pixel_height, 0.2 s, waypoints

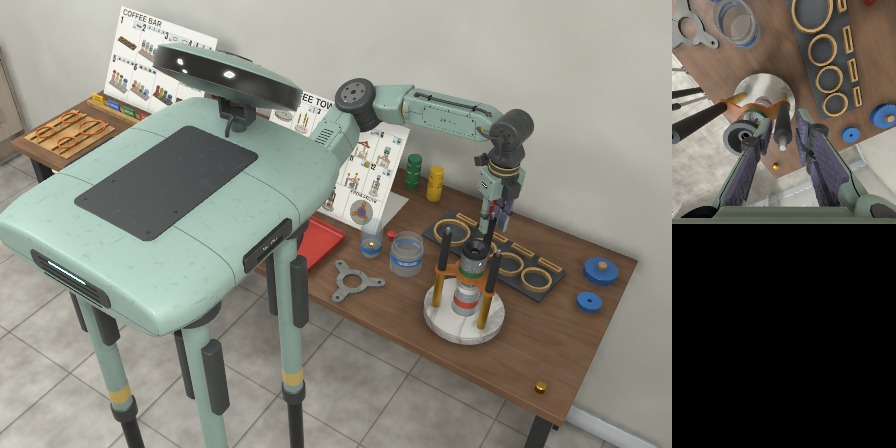R 365 1009 1153, 0 100 -1, 90 0 44, 30. Base. Camera 1253, 1 66 75, 100 -2 0

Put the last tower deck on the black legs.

R491219253
